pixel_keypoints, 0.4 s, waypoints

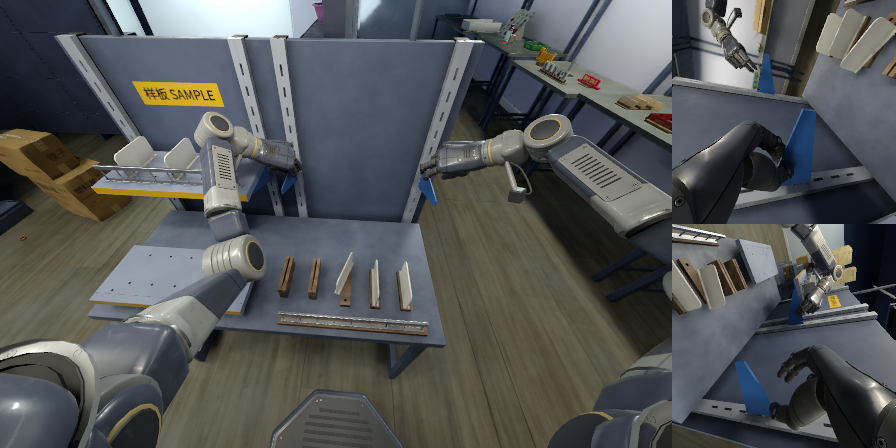R 275 -132 633, -4 10 99, -100 -8 -3, 36, tips 15 22 124, 23 72 125, 7 73 125, -10 40 66, -22 39 60. L -140 -161 712, 12 12 99, -99 -6 13, 0, tips 15 -40 124, 24 -54 125, 7 -54 126, -10 -43 56, -22 -42 51. Base. Camera 685, 0 -67 -74

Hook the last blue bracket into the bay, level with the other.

R624402499608428499591425499t500500500i500500500m500500500r500500499l500500500 L440403517452426514458426514t501490496i499504498m499506497r500500500l500500500 B500500500
